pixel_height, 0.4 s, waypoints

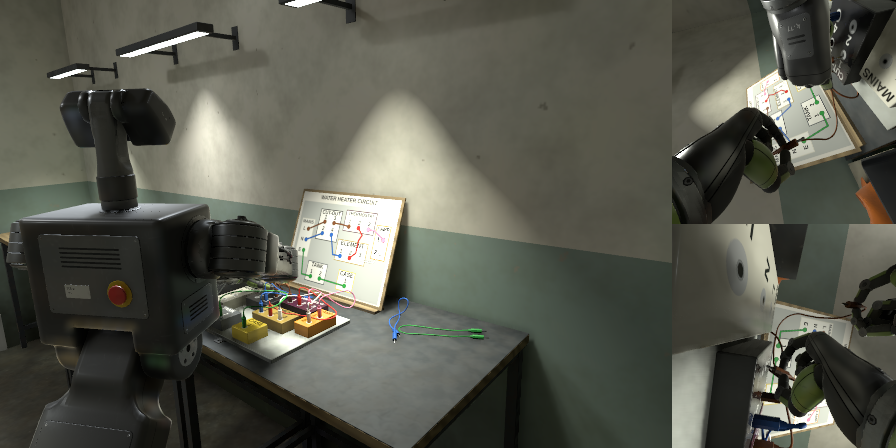R -211 493 1387, 87 48 11, -3 -18 98, 0, tips 16 35 106, 23 54 109, 7 45 63, -10 43 56, -22 41 51. L -286 381 1503, 52 44 73, -84 11 53, 0, tips 18 -35 106, 19 -56 108, 7 -45 63, -10 -43 56, -22 -42 51. Base. Camera 564, -1 21 98, 100 4 0

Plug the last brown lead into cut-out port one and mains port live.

R275284072500500500500t503510495i498490493m500500501r500499501l500500500 L256243182500500500500t500491496i502510494m500500500r500500500l500500500 B500500500
